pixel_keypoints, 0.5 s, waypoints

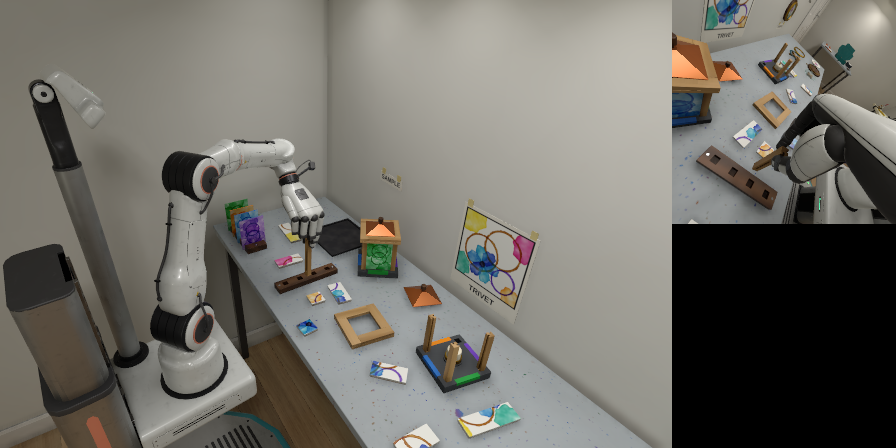R -87 55 1321, -3 88 47, 61 39 -69, 1, tips 21 48 176, 24 79 179, 9 62 91, -14 58 82, -31 59 73. Base. Camera 903, 2 -86 -51

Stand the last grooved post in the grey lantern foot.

R509487468506540460508541466t502519494i502481493m500502497r499502498l500500499 B500500500
